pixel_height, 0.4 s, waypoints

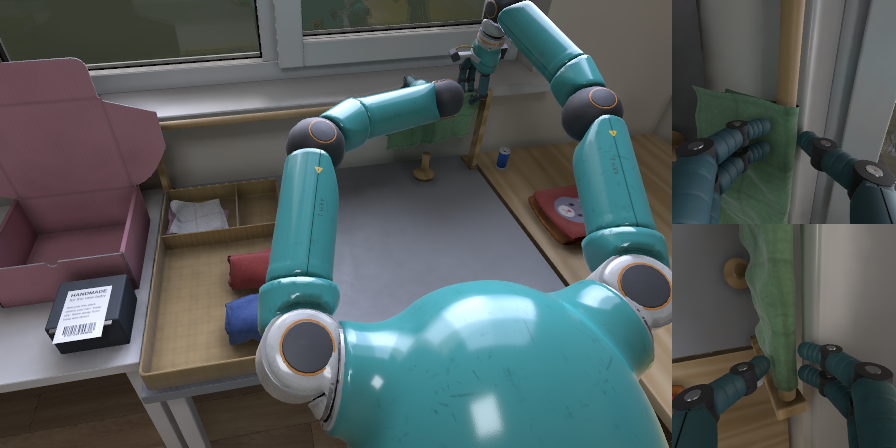R 323 496 1058, -5 95 32, -18 -33 93, 24, tips 0 -21 145, 12 20 146, -12 20 147. L 161 503 1017, -18 47 87, -10 -89 46, 24, tips 0 21 146, 12 -20 147, -12 -20 147. Base. Camera 721, 0 65 76, 100 0 0

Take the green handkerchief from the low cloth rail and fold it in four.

R468093221501500500499t500500500i500501500m500500500 L403102216499500500501t500500500i500500500m500501500 B500500500
